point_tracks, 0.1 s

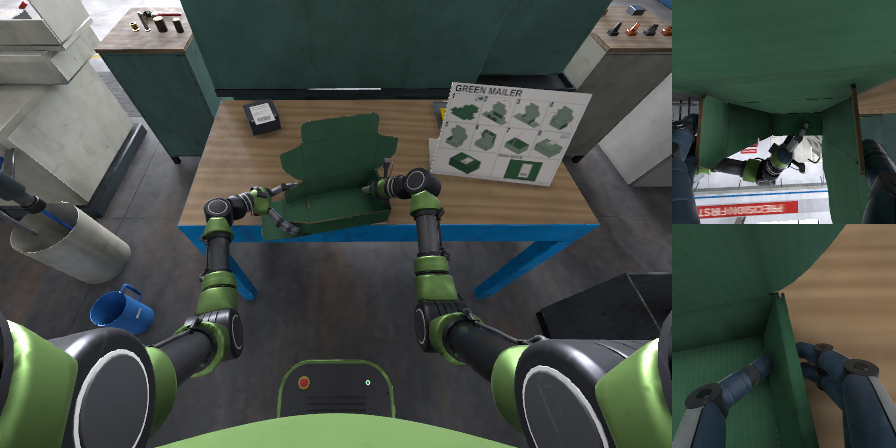R 137 -117 936, -7 -9 99, 100 -6 7, 21, tips 0 -18 144, 12 19 146, -12 21 146. L -125 -54 891, 92 16 36, -1 -90 43, 126, tips 0 85 140, 12 -84 140, -12 -84 141. Base. Head 0 58. Camera 1597, 0 -53 -85
0: (384.6, 187.1, 0.817)
1: (369.7, 188.7, 0.934)
2: (381.7, 188.1, 0.937)
3: (0.000, -0.018, 0.144)
4: (0.012, 0.019, 0.146)
5: (-0.012, 0.021, 0.146)
10: (258.2, 199.2, 0.848)
11: (297.3, 187.0, 0.923)
12: (295.1, 226.9, 0.860)
13: (0.000, 0.085, 0.140)
14: (0.012, -0.084, 0.140)
15: (-0.012, -0.084, 0.141)
base: (0.000, 0.000, 0.000)
head: (0.000, 1.012)

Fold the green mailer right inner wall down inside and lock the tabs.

0: (384.2, 187.1, 0.817)
1: (369.4, 188.8, 0.934)
2: (381.3, 188.1, 0.937)
3: (0.000, -0.019, 0.144)
4: (0.012, 0.017, 0.146)
5: (-0.012, 0.020, 0.146)
10: (258.2, 199.3, 0.849)
11: (297.4, 187.1, 0.923)
12: (295.1, 227.0, 0.860)
13: (0.000, 0.085, 0.139)
14: (0.012, -0.084, 0.141)
head: (-0.002, 1.013)
